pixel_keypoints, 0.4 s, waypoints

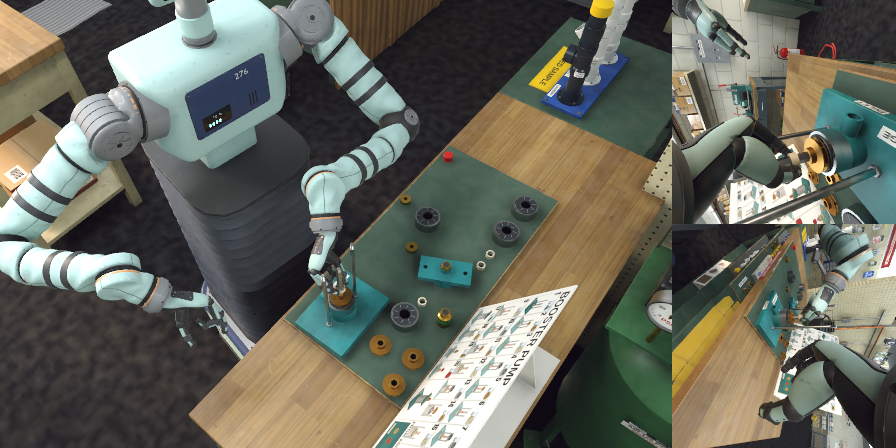R -241 209 1082, 29 89 34, 91 -37 21, 32, tips 12 8 104, 12 70 106, 5 37 62. L 7 126 1162, 56 76 33, 62 -65 45, 7, tips 13 -26 105, 13 -52 105, 6 -37 54. Base. Camera 1144, -5 -59 -80

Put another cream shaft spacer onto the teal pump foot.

R348582499360671500383656499t499500500i500500500m500501500 L469532511505592510499602512t501490497i501511497m500500500 B500499500
